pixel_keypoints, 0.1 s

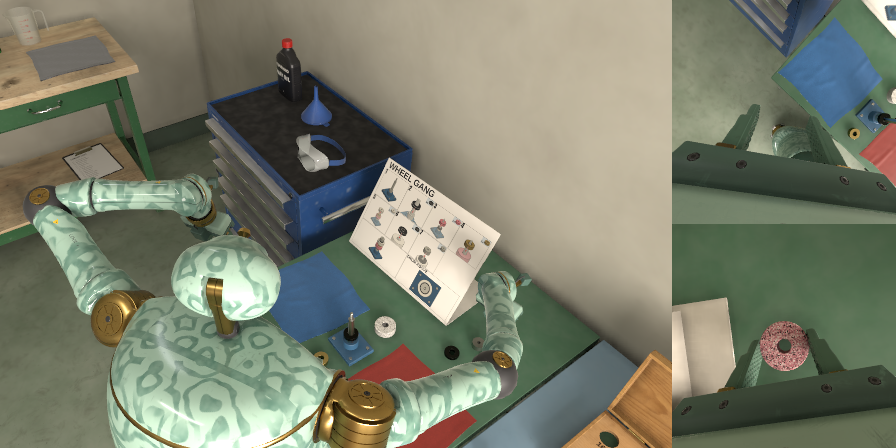R 445 249 1468, 30 46 84, 69 50 -52, 56. L -287 39 1351, 14 49 86, 91 29 -31, 60. Base. Camera 2050, 0 -73 -68

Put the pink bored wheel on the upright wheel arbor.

R651611478641624478662643484 L368486500 B500500500
